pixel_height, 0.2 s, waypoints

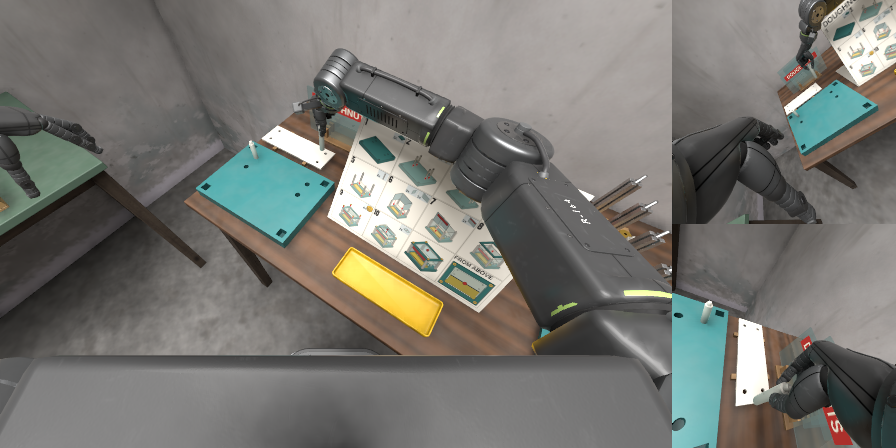R -38 419 538, -1 100 1, -31 -1 95, 4, tips 13 26 104, 13 48 105, 6 38 54, -8 35 48, -18 35 44. L -406 278 268, 0 100 0, -43 0 -91, 81, tips 13 10 103, 18 -89 104, 3 -90 105, -11 -90 102, -24 -88 86. Base. Head 0 58. Camera 575, 0 85 52, 100 0 0

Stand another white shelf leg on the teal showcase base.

R320129156500500500496t500506498i501494498m500500500r500500500l500500500 L064167298500500500500 B463467546 E499498
